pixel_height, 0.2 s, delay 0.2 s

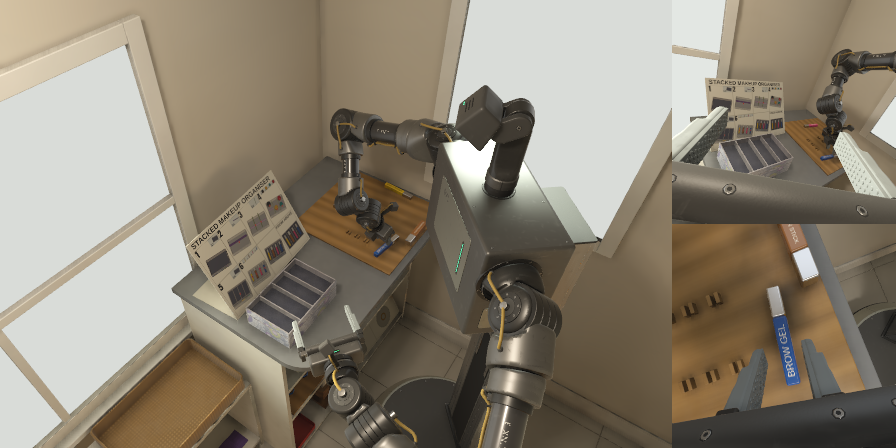R 168 1306 1249, 30 90 31, 72 0 -69, 36. L -28 955 665, -29 7 95, 95 -8 30, 110. Base. Camera 1381, 0 70 71, 100 0 0

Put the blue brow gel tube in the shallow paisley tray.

R383239064500500500500 L321319425 B500500500
